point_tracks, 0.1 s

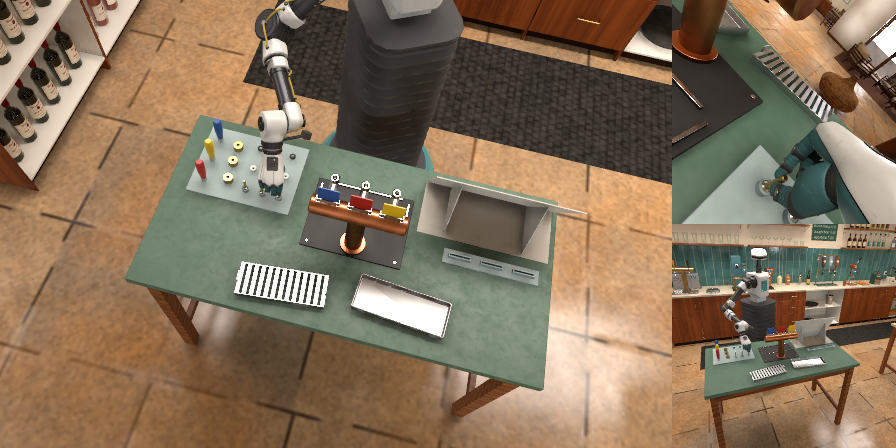R -181 -105 1728, -6 50 86, 2 86 -50, 0, tips 15 37 124, 17 54 125, 6 44 69, -10 40 61, -21 40 55. Base. Camera 1552, 6 -45 -89
0: (275.7, 166.8, 1.625)
1: (277.2, 186.9, 1.733)
2: (277.0, 192.2, 1.723)
3: (0.015, 0.037, 0.124)
4: (0.017, 0.054, 0.125)
5: (0.006, 0.044, 0.069)
6: (-0.010, 0.040, 0.061)
7: (-0.021, 0.040, 0.055)
base: (0.000, 0.000, 0.000)

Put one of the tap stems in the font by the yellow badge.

0: (275.6, 164.7, 1.615)
1: (277.0, 185.0, 1.724)
2: (276.8, 190.5, 1.713)
3: (0.016, 0.047, 0.120)
4: (0.018, 0.045, 0.122)
5: (0.006, 0.044, 0.066)
6: (-0.010, 0.041, 0.058)
7: (-0.021, 0.040, 0.053)
